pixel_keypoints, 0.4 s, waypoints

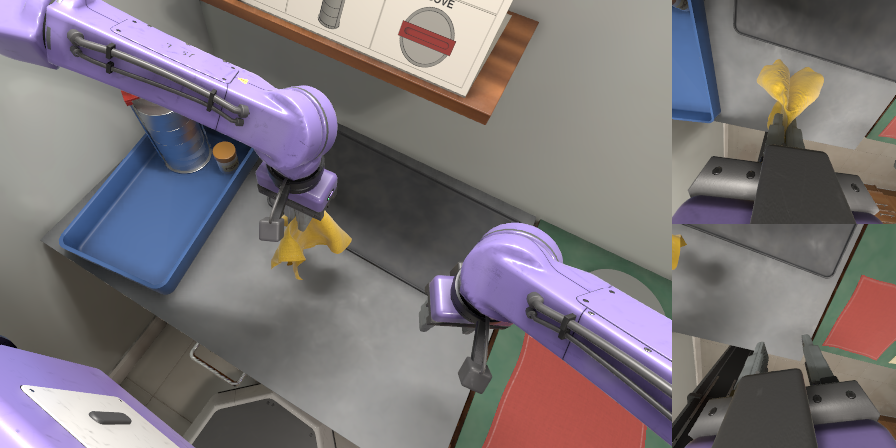R 155 137 557, -4 44 89, 100 7 2, 50. L -55 -9 603, -4 45 89, 89 42 -16, 6. Base. Camera 798, 4 -45 -89

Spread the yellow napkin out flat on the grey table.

R639608500 L460424500470494500457485499 B500500500
